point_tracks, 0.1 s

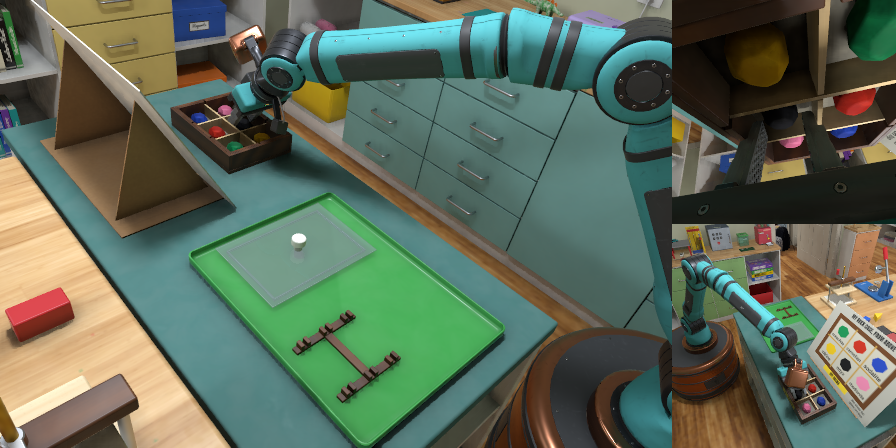R -196 -222 1118, -50 29 81, -73 36 -58, 36. Base. Camera 600, 12 -76 -63
0: (264.2, 88.6, 1.020)
1: (252.5, 113.6, 1.134)
2: (230.4, 120.2, 1.102)
base: (0.000, 0.000, 0.000)

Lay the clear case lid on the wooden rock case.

0: (264.7, 79.7, 1.007)
1: (252.8, 105.9, 1.121)
2: (230.5, 112.3, 1.089)
